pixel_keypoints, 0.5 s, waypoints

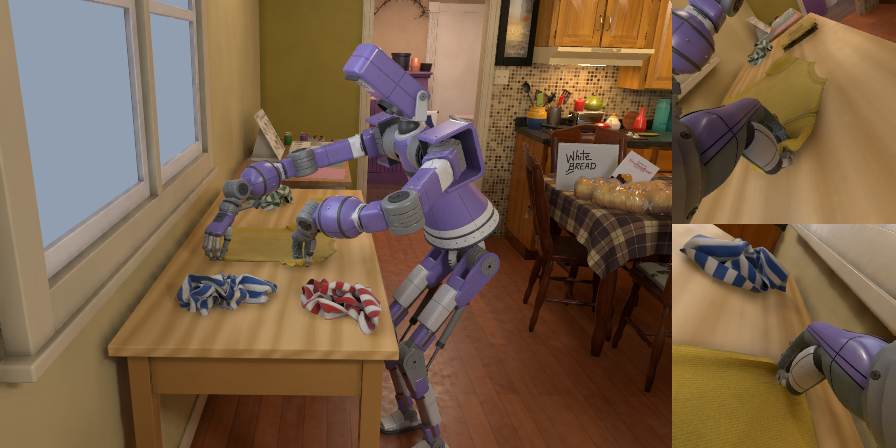R -365 101 1764, -5 97 26, -44 21 -87, 3, tips 16 43 120, 21 58 123, 4 63 123, -12 62 122. L -92 119 1728, -5 92 38, 27 38 -89, 15, tips 16 -36 121, 21 -64 124, 4 -69 124, -12 -68 122. Base. Camera 1450, 2 -95 -30

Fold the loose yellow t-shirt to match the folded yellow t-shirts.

R386492503387546501385548506t500505500i500495500m500497500r500496500 L470503504470559507468554500t500493499i500506499m500506500r500506500 B500500500
